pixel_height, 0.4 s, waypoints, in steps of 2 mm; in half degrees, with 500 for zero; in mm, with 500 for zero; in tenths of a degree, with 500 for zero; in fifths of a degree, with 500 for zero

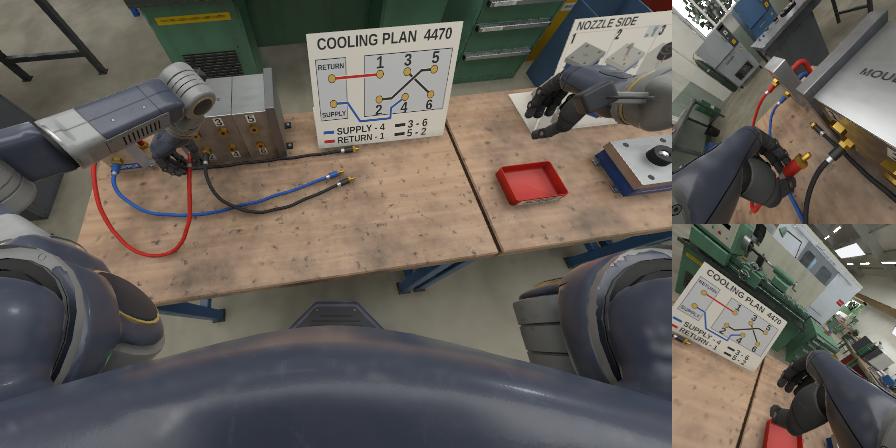R 357 335 347, 0 98 21, 1 -21 98, 26, tips 15 27 124, 21 67 125, 4 68 126, -12 68 121, -28 70 109. L -372 522 403, 2 100 -4, 100 -2 0, 12, tips 15 -33 124, 21 -61 126, 4 -59 125, -13 -55 122, -28 -55 109. Base. Head 0 66. Camera 1519, 0 91 41, 100 0 0

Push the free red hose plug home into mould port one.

R536121592500500500501t500500501i500500500r500500500l500499500 L188162498500495502488t502478491i499514495m500506497r500502499l500500500 B500500500 E500500
